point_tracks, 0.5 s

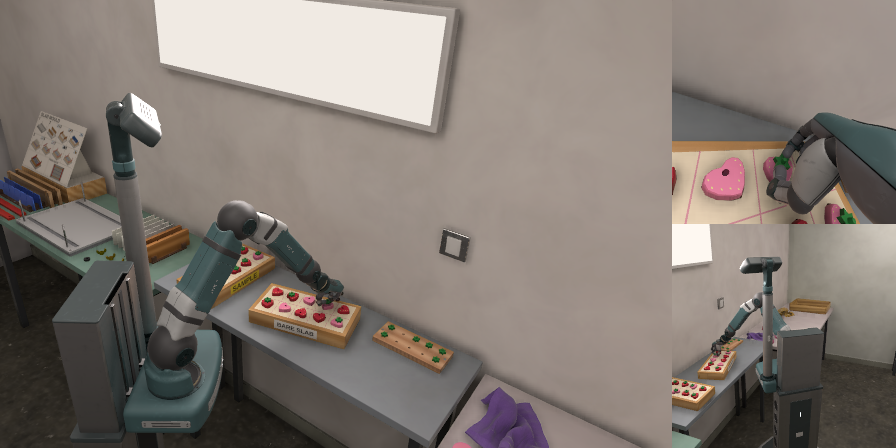R -27 269 1708, -16 77 61, 86 -20 48, 6, tips 18 32 106, 18 61 108, 7 45 63. Camera 1081, 6 -89 -46
0: (332.7, 277.5, 1.634)
1: (323.7, 303.7, 1.701)
2: (330.4, 301.6, 1.714)
3: (0.018, 0.032, 0.106)
4: (0.018, 0.061, 0.108)
5: (0.007, 0.045, 0.063)

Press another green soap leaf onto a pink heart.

0: (332.8, 277.3, 1.635)
1: (323.0, 303.9, 1.700)
2: (331.0, 301.4, 1.715)
3: (0.017, 0.027, 0.106)
4: (0.017, 0.065, 0.109)
